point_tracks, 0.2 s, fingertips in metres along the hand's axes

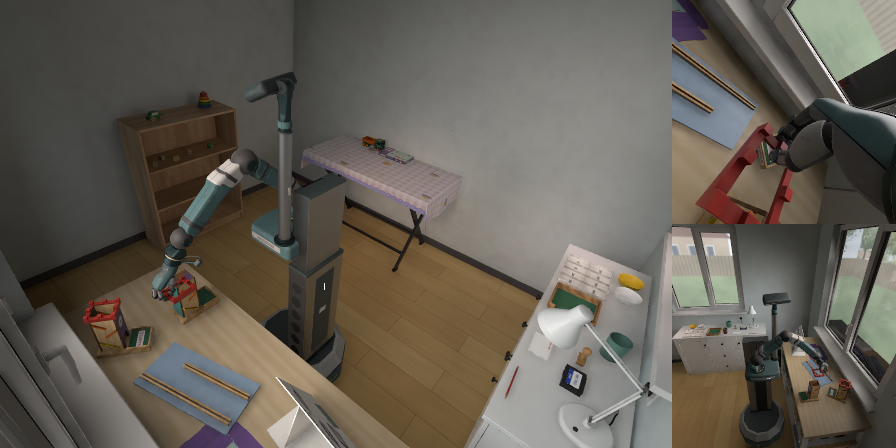R -625 268 1362, -12 74 66, -57 50 -66, 9, tips 16 33 124, 22 57 125, 4 57 125. Base. Camera 1284, 8 -82 -56
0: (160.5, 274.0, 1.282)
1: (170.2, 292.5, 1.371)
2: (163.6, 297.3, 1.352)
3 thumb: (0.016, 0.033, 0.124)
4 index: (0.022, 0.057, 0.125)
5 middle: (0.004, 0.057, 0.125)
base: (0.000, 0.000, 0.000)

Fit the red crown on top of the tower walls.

0: (163.0, 261.4, 1.312)
1: (170.4, 280.8, 1.399)
2: (165.8, 283.9, 1.385)
3 thumb: (0.016, 0.047, 0.119)
4 index: (0.021, 0.049, 0.122)
5 middle: (0.004, 0.053, 0.123)
